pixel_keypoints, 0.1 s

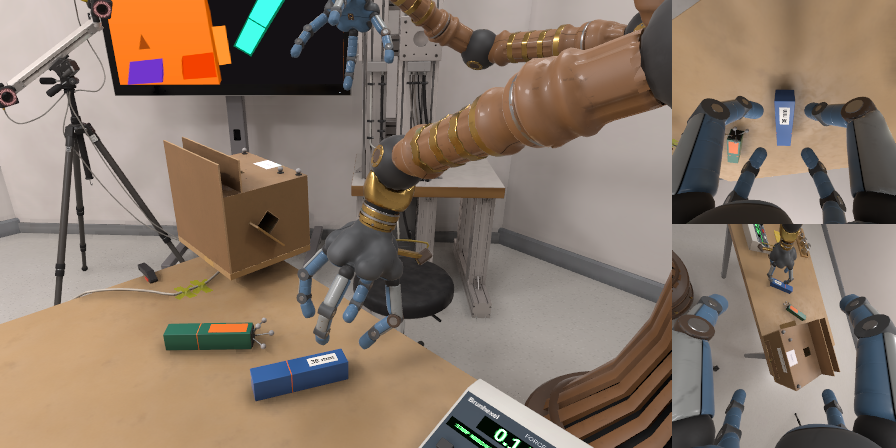R 13 -391 1143, -20 92 -33, -97 -13 22, 195, tips 0 -110 179, 109 0 179, 0 109 179, -109 0 179. L 3 163 822, -32 90 28, 86 41 -32, 86, tips 0 53 179, 53 0 179, 0 -53 179, -53 0 179. Camera 590, -1 -91 -41

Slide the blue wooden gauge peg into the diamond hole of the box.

R514184500551249500460241500 L523553499529673498472626501t500500500i500500500m500500500r500500500
